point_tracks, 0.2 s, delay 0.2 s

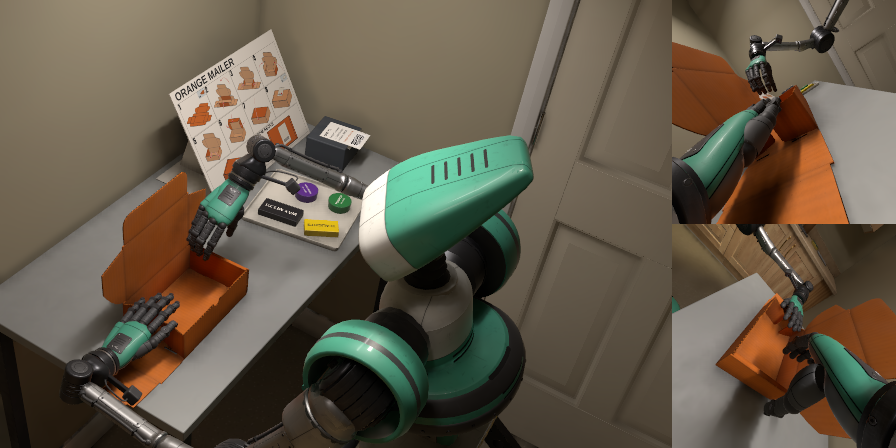R -251 39 1867, -31 72 63, -45 47 -76, 83, tips 15 -2 125, 21 96 125, 4 96 125, -12 97 122, -27 95 107. L -362 251 1766, 25 30 92, -40 90 -18, 28, tips 49 -106 74, 27 -143 97, 4 -153 102, -18 -145 98, -40 -123 85. Base. Camera 2158, 12 -76 -64
0: (230.0, 200.1, 1.792)
1: (229.9, 230.1, 1.906)
2: (202.9, 253.4, 1.828)
3: (0.015, -0.002, 0.125)
4: (0.021, 0.096, 0.125)
5: (0.004, 0.096, 0.125)
6: (-0.012, 0.097, 0.122)
7: (-0.027, 0.095, 0.107)
10: (126.9, 337.6, 1.655)
11: (149.5, 359.2, 1.762)
12: (159.9, 337.2, 1.770)
13: (0.049, -0.106, 0.074)
14: (0.027, -0.143, 0.097)
15: (0.004, -0.153, 0.102)
16: (-0.018, -0.145, 0.098)
17: (-0.040, -0.123, 0.085)
base: (0.000, 0.000, 0.000)

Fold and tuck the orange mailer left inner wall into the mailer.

0: (219.4, 205.2, 1.782)
1: (223.3, 235.3, 1.896)
2: (195.2, 259.8, 1.819)
7: (-0.028, 0.097, 0.107)
10: (126.2, 339.7, 1.664)
11: (149.7, 362.7, 1.768)
12: (159.7, 340.5, 1.778)
13: (0.048, -0.105, 0.076)
15: (0.005, -0.153, 0.101)
16: (-0.018, -0.144, 0.098)
17: (-0.042, -0.115, 0.093)
